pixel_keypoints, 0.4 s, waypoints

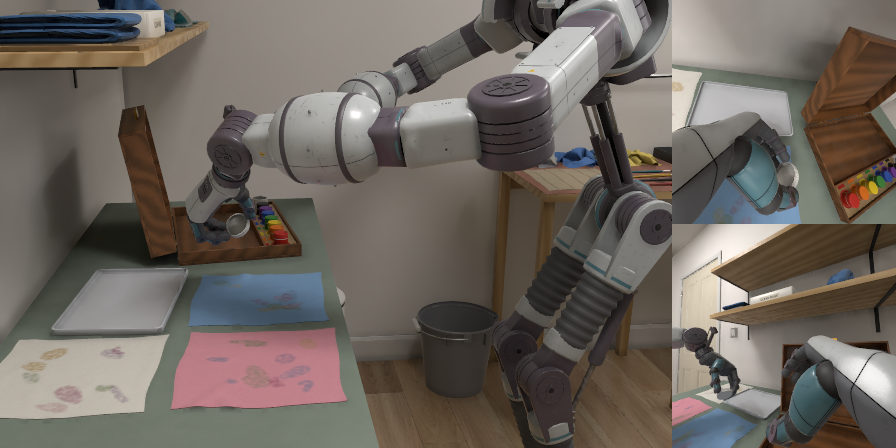R -133 -157 1716, -24 79 -56, -80 -49 -35, 75, tips 21 11 153, 30 106 155, 6 106 155. L -199 -5 1451, 32 41 85, 87 -48 -9, 40, tips 22 -24 154, 30 -85 154, 6 -84 155. Base. Camera 553, 0 -96 -29

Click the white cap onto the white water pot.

R450352474451421466419387468t500500500i500499500m500499500 L364466493406475498387495500t500492499i500502500m501504499
